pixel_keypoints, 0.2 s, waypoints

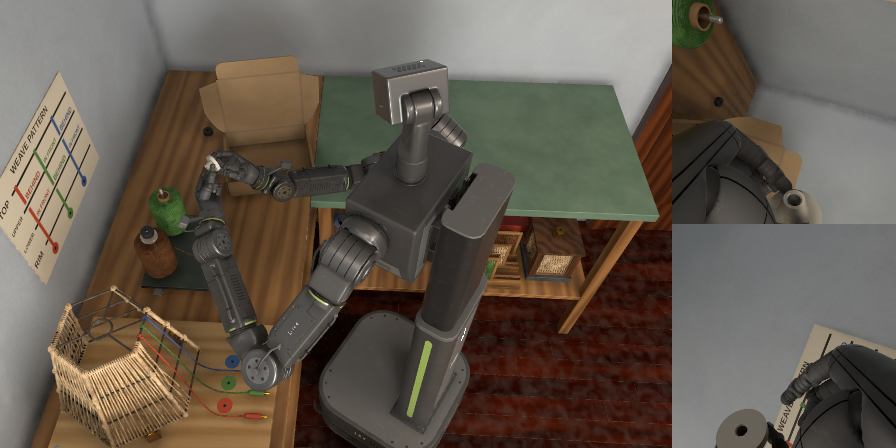R -281 -145 1441, -38 19 -90, -72 -68 16, 35, tips 13 6 105, 13 72 106, 5 36 63, -8 33 56, -18 32 50. L -303 -135 1398, 21 -98 -5, 51 15 -85, 15, tips 13 -20 105, 12 -59 106, 6 -37 54, -9 -36 49, -19 -34 44. Base. Camera 1358, 0 -61 -79

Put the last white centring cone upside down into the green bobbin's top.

R411403500395423500378398500t500500500i500499500m499500500r500500500l500500500 L370490508374418500373416491t501493498i501508498m500500500r500500500l500500500 B500500500
